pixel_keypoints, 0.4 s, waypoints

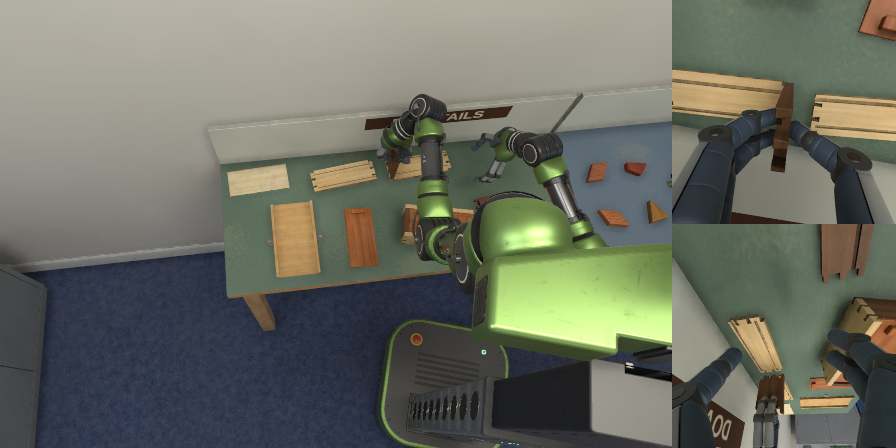R 417 -178 1460, -40 33 86, 9 94 -32, 83, tips 0 -51 146, 12 50 147, -12 50 147. L 171 -197 1496, 1 36 93, -98 20 -6, 5, tips 0 11 144, 12 -11 146, -12 -12 146. Base. Camera 2256, 3 -36 -93

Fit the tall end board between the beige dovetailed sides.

R669379500638382501644434499t500500500i500500500m500500500 L560369502554401502559400502t500472484i500525486m500525486 B500500500
